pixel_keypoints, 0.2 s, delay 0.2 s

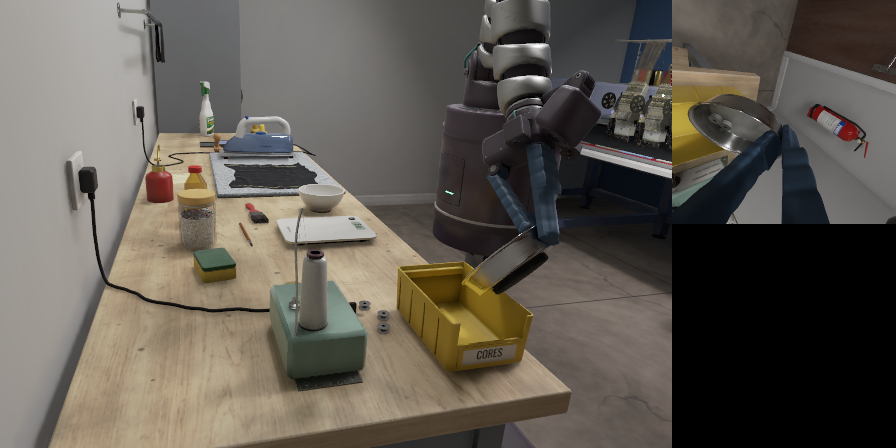R 280 14 673, -6 89 -45, 61 -32 -72, 4. Camera 416, 4 -95 -32

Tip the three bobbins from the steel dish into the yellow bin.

R653402556673496527684484535
